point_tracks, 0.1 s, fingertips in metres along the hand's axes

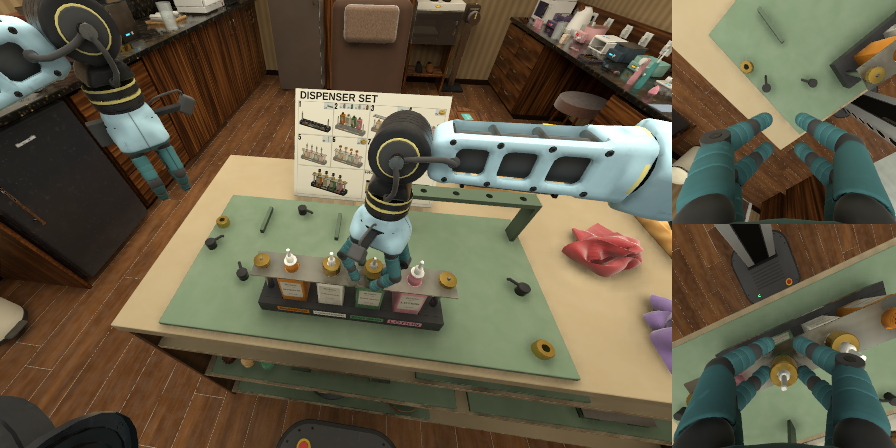R 57 81 436, -8 76 64, -86 -38 34, 18, tips 18 -17 131, 19 17 131, -19 22 132, -19 -22 132. L -292 -72 451, -1 67 74, 67 55 -49, 23, tips 19 19 131, 19 -20 131, -19 -20 131, -19 20 131. Base. Camera 547, 0 -67 -74
0: (382.8, 215.2, 0.359)
1: (379.2, 275.9, 0.429)
2: (358.7, 265.9, 0.442)
3 thumb: (0.018, -0.017, 0.131)
4 index: (0.019, 0.017, 0.131)
5 middle: (-0.019, 0.022, 0.132)
6 ring: (-0.019, -0.022, 0.132)
10: (127.0, 113.9, 0.362)
11: (172.2, 187.4, 0.440)
12: (163.5, 175.8, 0.461)
13 thumb: (0.019, 0.019, 0.131)
14 index: (0.019, -0.020, 0.131)
15 middle: (-0.019, -0.020, 0.131)
16 ring: (-0.019, 0.020, 0.131)
base: (0.000, 0.000, 0.000)

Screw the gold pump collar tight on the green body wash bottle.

0: (383.5, 215.4, 0.359)
1: (369.8, 272.7, 0.434)
2: (361.9, 264.7, 0.445)
3 thumb: (0.018, -0.009, 0.126)
4 index: (0.019, 0.002, 0.123)
5 middle: (-0.019, 0.002, 0.123)
6 ring: (-0.019, -0.003, 0.123)
10: (127.1, 113.9, 0.362)
11: (172.2, 187.4, 0.441)
12: (163.5, 175.8, 0.462)
13 thumb: (0.019, 0.019, 0.132)
16 ring: (-0.019, 0.019, 0.131)
